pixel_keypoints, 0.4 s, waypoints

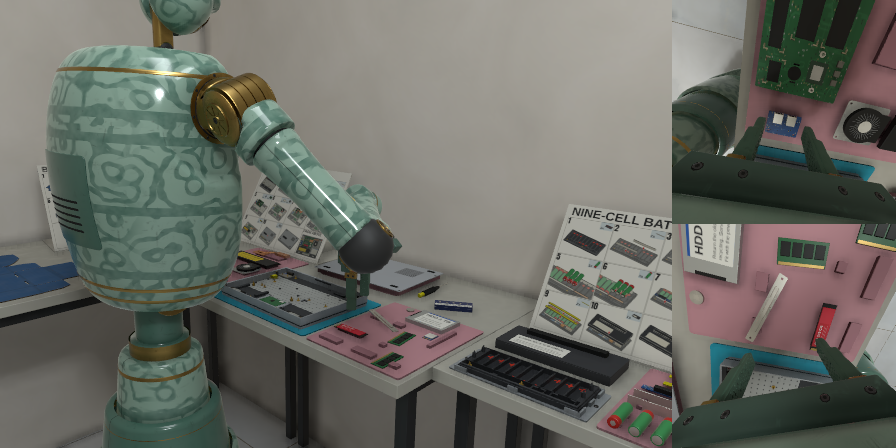R 50 163 1266, -1 97 22, -34 21 -92, 85. L -329 115 1526, 0 97 23, 70 -16 69, 51. Base. Camera 506, 1 -97 -22

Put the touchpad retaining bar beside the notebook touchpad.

R540530499531595502549621496 L376497500
